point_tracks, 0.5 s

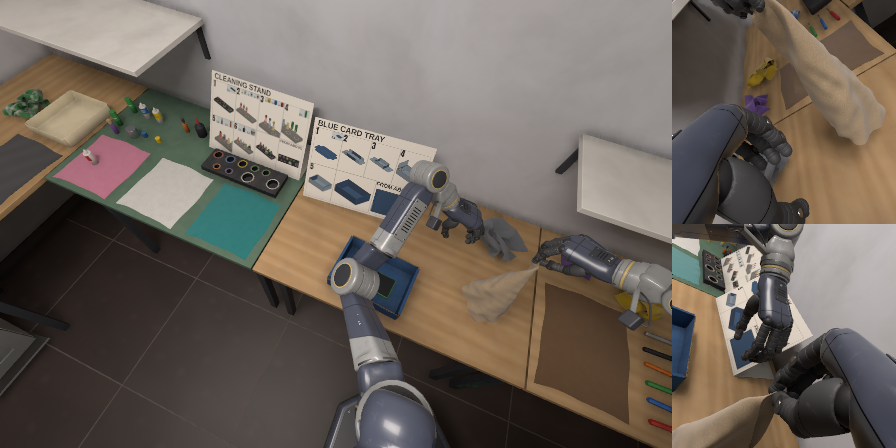R 477 88 723, -25 23 94, -57 -82 5, 0, tips 16 48 121, 22 56 126, 5 49 123, -12 49 122, -27 51 109. L 335 35 860, 8 54 84, -96 -18 21, 43, tips 15 -18 125, 21 -76 125, 4 -76 125, -13 -77 122, -28 -79 109. Base. Camera 1004, 5 -50 -86
0: (594.7, 253.8, 0.611)
1: (543.8, 264.5, 0.723)
2: (538.6, 257.4, 0.724)
3: (0.016, 0.048, 0.121)
4: (0.022, 0.056, 0.126)
5: (0.005, 0.049, 0.123)
6: (-0.012, 0.049, 0.122)
7: (-0.027, 0.051, 0.109)
10: (469.1, 210.8, 0.759)
11: (445.0, 233.5, 0.866)
12: (468.8, 237.9, 0.853)
13: (0.015, -0.018, 0.125)
14: (0.021, -0.076, 0.125)
15: (0.004, -0.076, 0.125)
16: (-0.013, -0.077, 0.122)
17: (-0.028, -0.079, 0.109)
base: (0.000, 0.000, 0.000)

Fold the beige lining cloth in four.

0: (595.5, 253.9, 0.610)
1: (544.5, 264.3, 0.723)
2: (539.4, 257.0, 0.724)
3: (0.017, 0.057, 0.117)
4: (0.020, 0.044, 0.121)
5: (0.005, 0.048, 0.123)
10: (469.1, 213.6, 0.757)
11: (445.0, 235.4, 0.866)
12: (468.9, 239.9, 0.852)
13: (0.015, -0.017, 0.124)
17: (-0.028, -0.078, 0.109)
